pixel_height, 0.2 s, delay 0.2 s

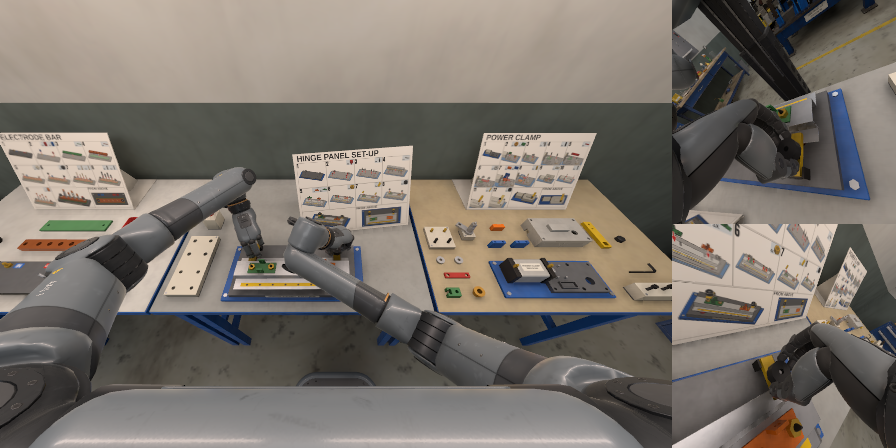R 4 633 391, 0 100 0, 79 0 62, 31, tips 17 23 124, 26 72 125, 6 68 125, -14 43 56. L -275 633 393, 1 100 0, -46 1 89, 31, tips 17 -20 124, 26 -69 125, 6 -67 125, -13 -42 57. Base. Head 0 52. Camera 716, 0 79 61, 100 0 0

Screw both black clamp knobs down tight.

R336246091500434500514t500494500i500505500m500509500r500499505 L251245090500434500515t500505500i501491500m500489500r500501505 B500500500
